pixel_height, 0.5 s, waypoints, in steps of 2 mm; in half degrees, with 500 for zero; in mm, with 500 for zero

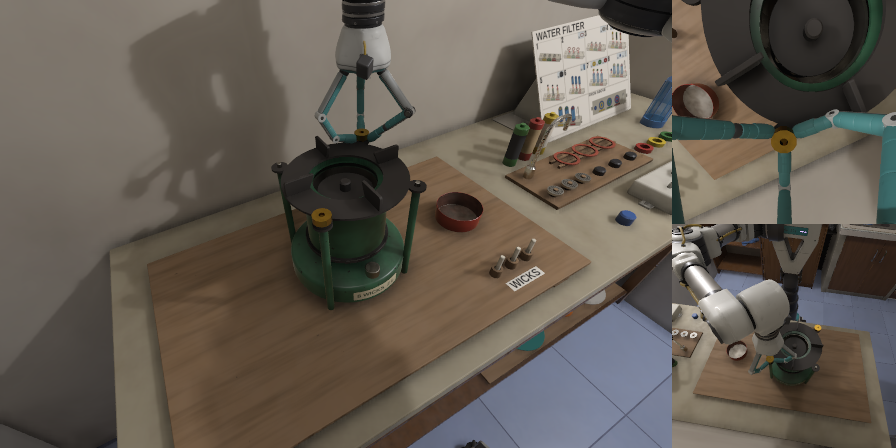R 32 321 536, -1 100 0, -85 0 52, 21, tips 0 -18 167, 15 8 167, -14 9 167. Camera 1322, -3 69 72, 100 5 0

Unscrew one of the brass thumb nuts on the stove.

R361148500501545499509t500495500i504503500m496502500
